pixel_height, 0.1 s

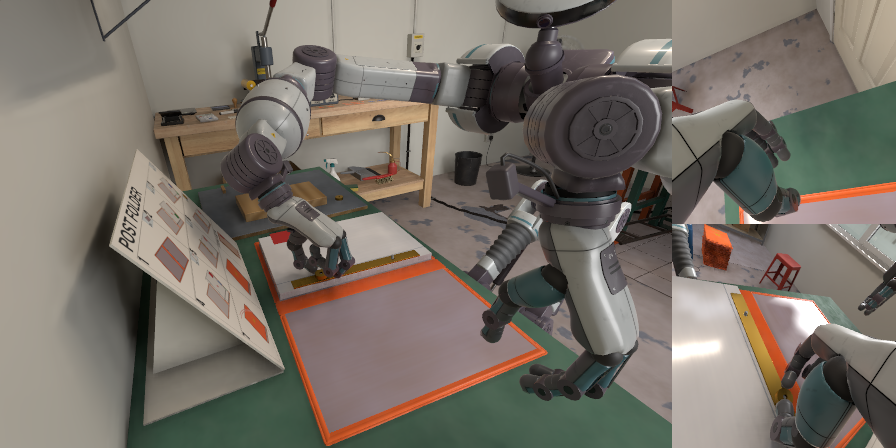R -47 406 564, -1 100 1, 89 2 -45, 7, tips 24 37 133, 28 74 136, 9 55 79. L 191 324 286, -32 90 30, -55 -44 71, 41, tips 22 -28 153, 30 -88 154, 6 -89 154. Base. Camera 434, -2 46 89, 100 5 0

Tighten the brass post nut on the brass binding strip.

R320275026498510499493t503512495i501487494m500500500 L515353109500500500500t500500500i500500500m500500500 B500500500
